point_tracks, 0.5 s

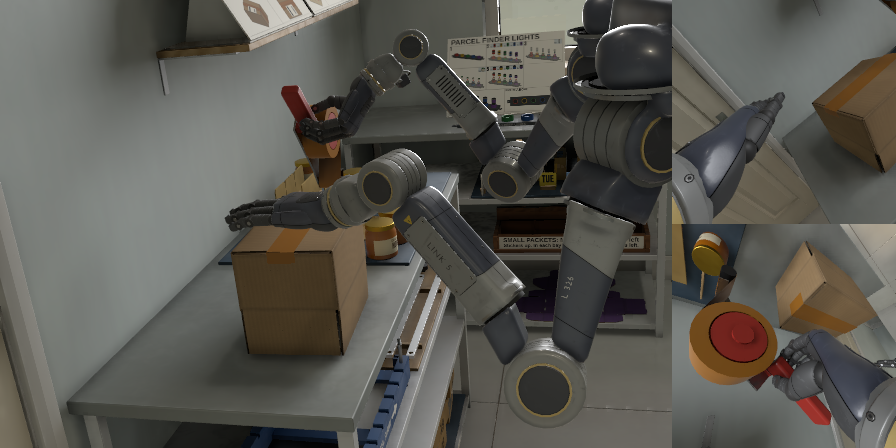R -53 -198 1560, -96 6 28, 3 99 -12, 16, tips 17 33 124, 22 66 126, 4 62 125, -12 56 120, -28 58 109. L -60 44 1171, -21 77 60, 81 48 -32, 28, tips 55 -104 75, 27 -141 100, 4 -153 102, -18 -145 97, -40 -123 85. Base. Camera 668, -11 -94 -33
0: (368.1, 113.9, 1.526)
1: (307.4, 110.8, 1.562)
2: (307.8, 129.3, 1.558)
3: (0.017, 0.033, 0.124)
4: (0.022, 0.066, 0.126)
5: (0.004, 0.062, 0.125)
6: (-0.012, 0.056, 0.120)
7: (-0.028, 0.058, 0.109)
10: (310.0, 187.4, 1.098)
11: (307.1, 261.8, 1.163)
12: (280.5, 245.3, 1.179)
13: (0.055, -0.104, 0.075)
14: (0.027, -0.141, 0.100)
15: (0.004, -0.153, 0.102)
16: (-0.018, -0.145, 0.097)
17: (-0.040, -0.123, 0.085)
base: (0.000, 0.000, 0.000)

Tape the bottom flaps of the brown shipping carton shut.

0: (370.4, 118.9, 1.545)
1: (310.4, 119.5, 1.580)
2: (310.7, 130.3, 1.577)
3: (0.013, 0.067, 0.107)
4: (0.019, 0.038, 0.114)
5: (0.005, 0.056, 0.123)
6: (-0.011, 0.050, 0.117)
10: (300.3, 185.6, 1.082)
11: (300.0, 261.5, 1.146)
12: (273.0, 245.6, 1.162)
13: (0.055, -0.103, 0.075)
14: (0.027, -0.143, 0.096)
16: (-0.017, -0.145, 0.097)
17: (-0.040, -0.122, 0.086)
